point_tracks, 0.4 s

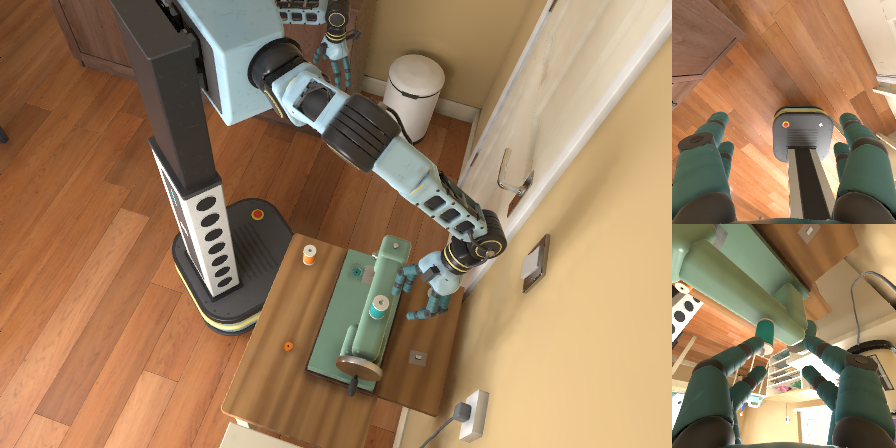R 150 154 1067, -50 61 61, 48 78 -40, 41, tips 19 -28 131, 19 29 131, -19 28 131, -19 -28 131. L -13 -475 1653, -9 50 86, 54 75 -38, 112, tips 19 66 131, 19 -66 131, -19 -66 131, -19 66 131. Base. Camera 1308, 8 -50 -86
0: (447.0, 265.9, 0.994)
1: (401.7, 287.0, 1.080)
2: (417.8, 312.5, 1.055)
3: (0.019, -0.028, 0.131)
4: (0.019, 0.029, 0.131)
5: (-0.019, 0.028, 0.131)
6: (-0.019, -0.028, 0.131)
10: (334.1, 39.7, 1.549)
11: (342.5, 84.1, 1.628)
12: (319.6, 57.1, 1.678)
13: (0.019, 0.066, 0.131)
14: (0.019, -0.066, 0.131)
15: (-0.019, -0.066, 0.131)
16: (-0.019, 0.066, 0.131)
base: (0.000, 0.000, 0.000)

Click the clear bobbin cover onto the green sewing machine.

0: (451.0, 275.1, 1.038)
1: (411.9, 303.2, 1.120)
2: (434.9, 322.2, 1.103)
3: (0.019, -0.029, 0.131)
4: (0.019, 0.030, 0.131)
10: (334.0, 39.7, 1.549)
11: (342.5, 84.1, 1.628)
12: (319.6, 57.1, 1.678)
